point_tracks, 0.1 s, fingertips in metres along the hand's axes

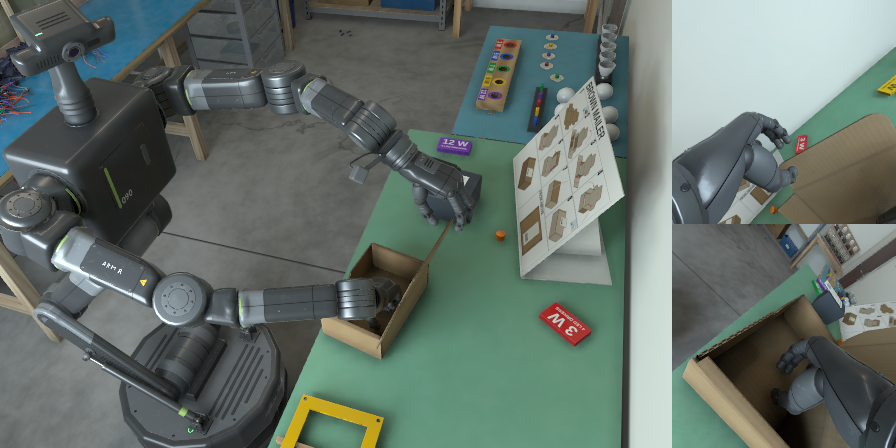R 92 197 1220, 22 71 67, 28 -71 65, 30, tips 15 25 124, 24 69 126, 6 69 126, -10 40 66, -21 40 59. L 202 -5 1040, 32 75 58, -82 -8 56, 36, tips 15 -21 124, 24 -72 125, 6 -72 126, -10 -40 66, -21 -39 59. Base. Camera 1825, -9 -70 -70
0: (367.8, 279.3, 1.139)
1: (375.1, 324.7, 1.203)
2: (380.5, 305.9, 1.236)
3 thumb: (0.015, 0.025, 0.124)
4 index: (0.024, 0.069, 0.126)
5 middle: (0.006, 0.069, 0.126)
6 ring: (-0.010, 0.040, 0.066)
7 little: (-0.021, 0.040, 0.059)
10: (431.0, 167.3, 0.971)
11: (431.8, 219.0, 1.056)
12: (460.2, 221.3, 1.025)
13 thumb: (0.015, -0.021, 0.124)
14 index: (0.024, -0.072, 0.125)
15 middle: (0.006, -0.072, 0.126)
16 ring: (-0.010, -0.040, 0.066)
17 little: (-0.021, -0.039, 0.059)
base: (0.000, 0.000, 0.000)

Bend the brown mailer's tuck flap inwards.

0: (368.2, 284.2, 1.145)
1: (375.2, 329.8, 1.207)
2: (380.5, 311.9, 1.239)
3 thumb: (0.015, 0.024, 0.125)
4 index: (0.023, 0.066, 0.125)
10: (427.6, 176.9, 0.983)
11: (428.1, 227.7, 1.068)
12: (455.5, 231.3, 1.035)
16 ring: (-0.010, -0.041, 0.067)
